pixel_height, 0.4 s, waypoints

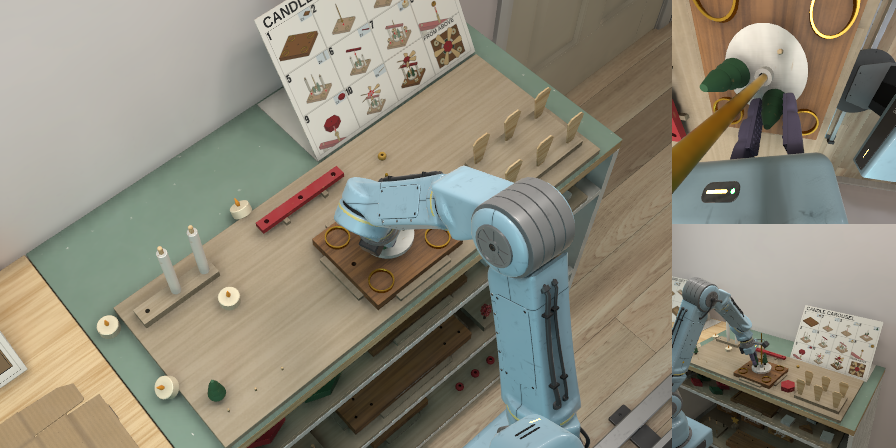R 29 1315 816, 17 94 29, 86 0 -51, 22. Base. Camera 1400, -4 84 54, 100 5 0

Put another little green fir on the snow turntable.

R387238085500500500513 B500500500
